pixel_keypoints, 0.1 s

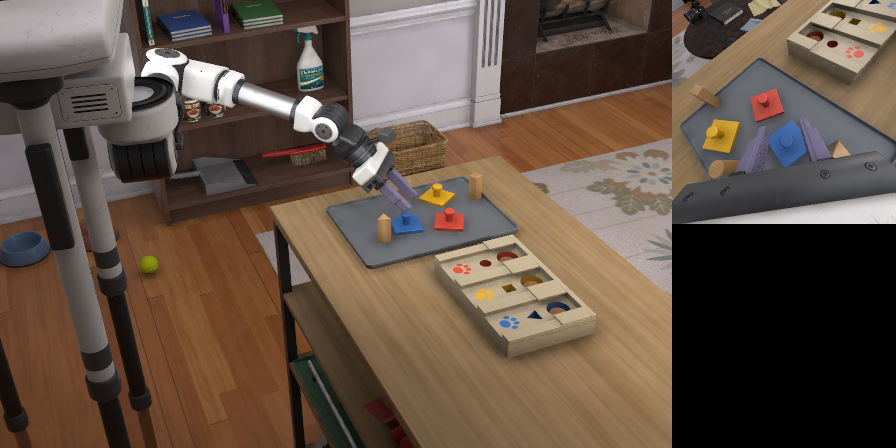R 146 -51 1771, 71 68 18, -29 51 -81, 43. Base. Camera 966, -4 -85 -53

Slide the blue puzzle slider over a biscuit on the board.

R529403502573453502566475502 B500500500
